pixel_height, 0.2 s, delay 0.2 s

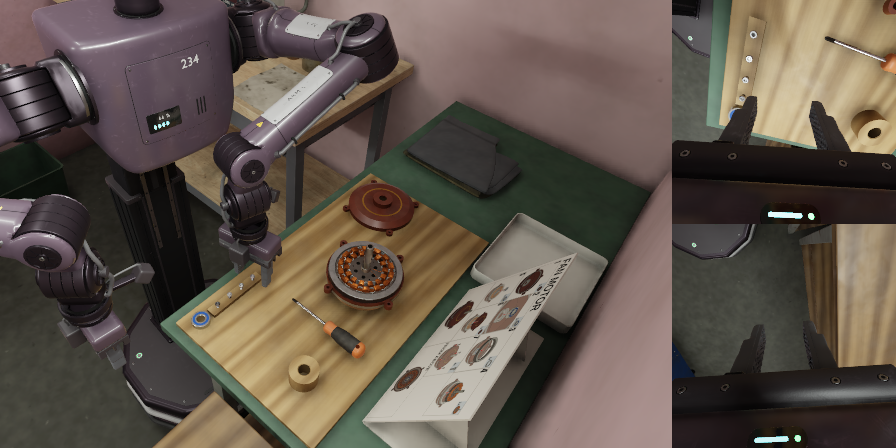R -311 751 403, 0 100 0, 70 0 -71, 39. L -104 783 603, 0 100 0, 88 0 -48, 55. Base. Camera 924, 6 72 69, 100 -8 0

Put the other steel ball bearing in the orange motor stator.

R110350173500500500500 L211294097500532500500 B500500500
